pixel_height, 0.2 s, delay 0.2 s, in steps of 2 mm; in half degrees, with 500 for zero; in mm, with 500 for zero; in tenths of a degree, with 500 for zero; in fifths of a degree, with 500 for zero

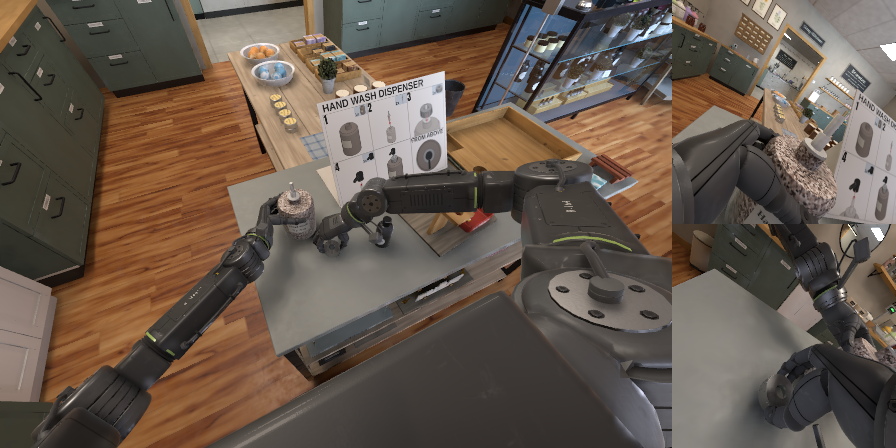R -9 592 352, 0 100 0, -100 0 -9, 35, tips 13 16 104, 20 64 105, 5 64 105, -8 34 49, -18 33 44. L -117 524 432, 77 26 58, 60 0 -80, 81, tips 13 14 101, 18 -89 104, 3 -87 105, -10 -85 103, -23 -83 88. Base. Head -25 54. Camera 1482, 0 81 59, 100 0 0

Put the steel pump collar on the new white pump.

R327221496500482500485t502525493i498487497m500487496r500501499l500500499 L291207479500500500494t498490502i499509502m500502500r500501500l500498499 B500500500
